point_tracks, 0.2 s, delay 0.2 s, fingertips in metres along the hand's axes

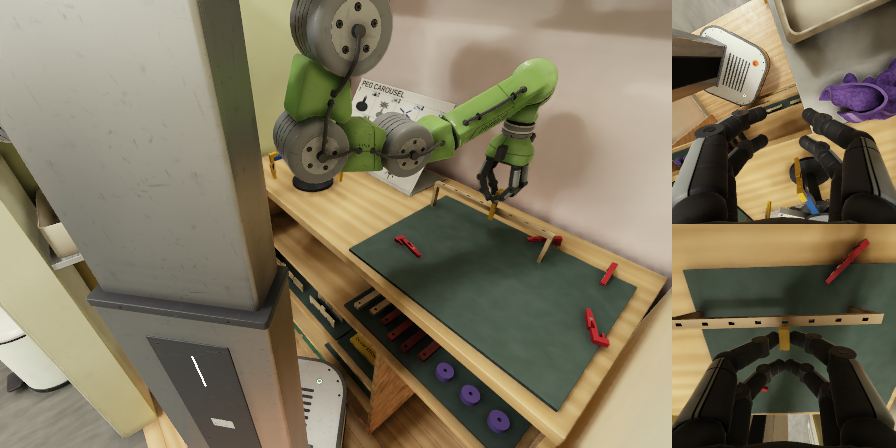R 389 -73 795, 0 80 59, 63 46 -63, 8, tips 18 -11 147, 18 13 147, -18 7 146, -18 -6 146. L -320 -173 906, 5 79 61, -26 -58 77, 39, tips 18 27 147, 18 -27 146, -18 -27 147, -18 27 146. Base. Camera 558, 0 -80 -60
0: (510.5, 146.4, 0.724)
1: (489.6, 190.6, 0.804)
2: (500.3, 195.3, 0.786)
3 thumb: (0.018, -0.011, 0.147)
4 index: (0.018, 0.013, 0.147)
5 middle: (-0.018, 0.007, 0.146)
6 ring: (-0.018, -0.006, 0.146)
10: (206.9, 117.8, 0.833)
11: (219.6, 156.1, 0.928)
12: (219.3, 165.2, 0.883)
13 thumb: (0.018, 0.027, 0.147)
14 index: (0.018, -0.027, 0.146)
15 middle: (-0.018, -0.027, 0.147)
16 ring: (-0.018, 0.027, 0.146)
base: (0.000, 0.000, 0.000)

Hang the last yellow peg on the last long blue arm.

0: (502.6, 129.1, 0.711)
1: (483.4, 176.2, 0.790)
2: (490.6, 179.6, 0.776)
3 thumb: (0.018, -0.008, 0.146)
4 index: (0.018, 0.008, 0.145)
5 middle: (-0.018, 0.005, 0.145)
6 ring: (-0.018, -0.004, 0.145)
10: (206.6, 117.8, 0.832)
11: (219.3, 156.1, 0.928)
12: (219.0, 165.2, 0.883)
13 thumb: (0.018, 0.028, 0.146)
